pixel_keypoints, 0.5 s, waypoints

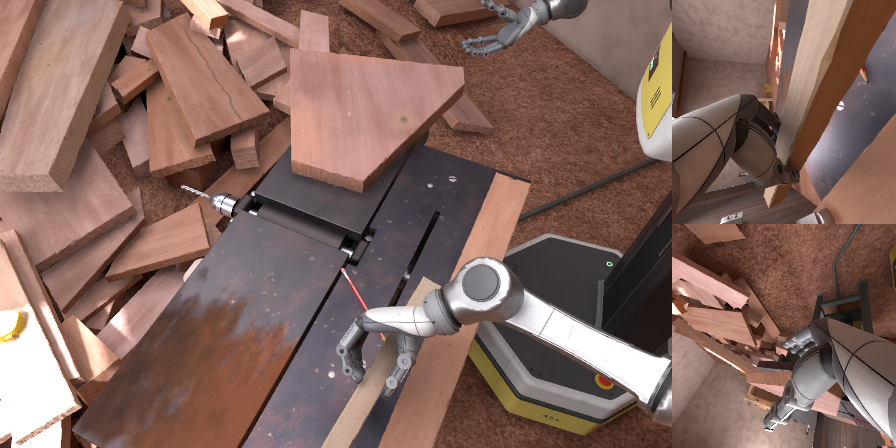R 365 -522 1444, -98 -10 -20, -21 69 70, 104, tips 9 -10 133, 25 113 135, 7 113 135, -11 113 131. L 43 230 828, -37 91 18, 86 41 -31, 28, tips 13 -14 134, 23 -59 130, 4 -58 125, -13 -55 121. Camera 1678, 0 -61 -79

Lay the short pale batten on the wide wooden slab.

R679212500t500500500i500500500m500500500r500500500 L513482606486581611472564609t508459490i499515492m501510493r502512492
